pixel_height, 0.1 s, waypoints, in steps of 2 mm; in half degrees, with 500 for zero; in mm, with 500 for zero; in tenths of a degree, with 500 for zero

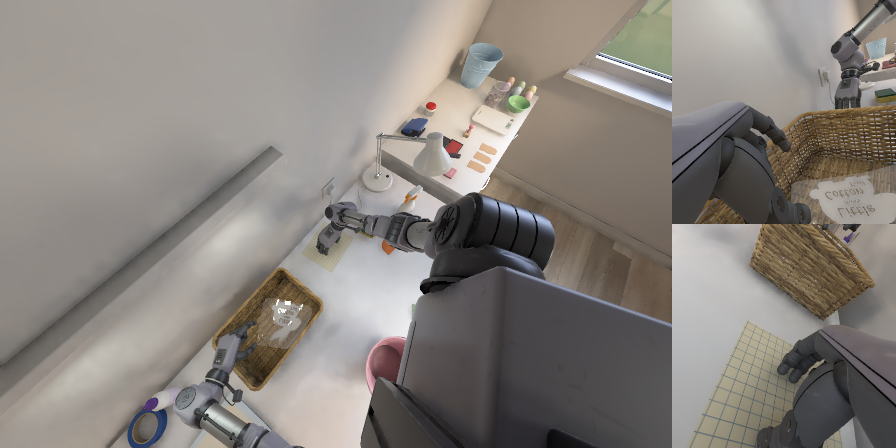R -23 993 346, 0 100 0, -70 0 -71, 60, tips 15 9 125, 24 84 126, 5 84 126, -14 84 122, -35 81 111. L -286 859 -18, 34 85 40, 11 39 -91, 39, tips 15 -9 124, 24 -83 126, 5 -44 74, -11 -40 66, -27 -37 60. Base. Camera 1759, 0 91 42, 100 0 0

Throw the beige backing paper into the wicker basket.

R330246382500500500501t500500500i500500500m500500500r500499500l499504498 L252333450500499500501t500500500i500500500m500500500r500500499l500500499 B501500499
